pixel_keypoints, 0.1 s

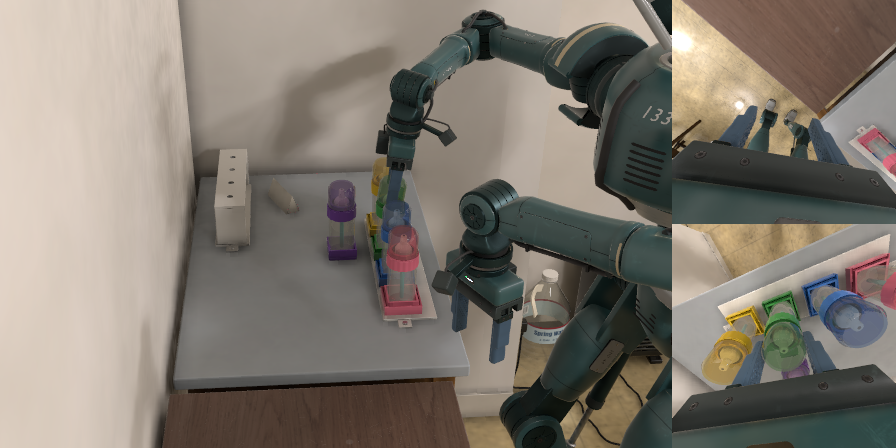R 109 -67 1712, -13 85 51, -6 51 -86, 52. L 198 158 1243, 1 86 51, -51 -43 74, 72. Base. Camera 962, 0 -86 -51

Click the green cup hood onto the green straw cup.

R559364501553437499553460504 L646560500 B500500500
